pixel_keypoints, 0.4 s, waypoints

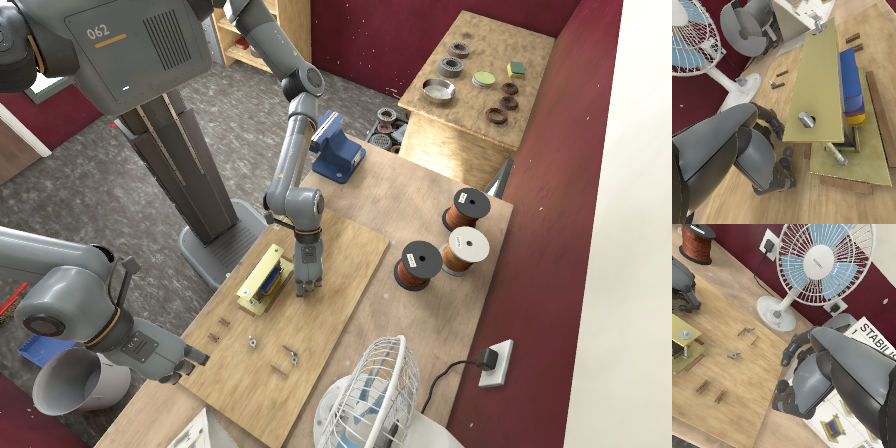R -277 238 570, -5 51 86, 87 44 -21, 10, tips 17 28 107, 26 65 109, 6 44 75, -13 40 66. L -81 146 813, -5 52 85, -11 -85 51, 12, tips 17 -26 107, 26 -66 109, 6 -44 75, -13 -40 67. Camera 790, 5 -51 -86

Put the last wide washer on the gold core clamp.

R319675500t500500500i500500500m500500500r500500500 L466554503468576500468590505t500496500i499505500m500500500r500500500
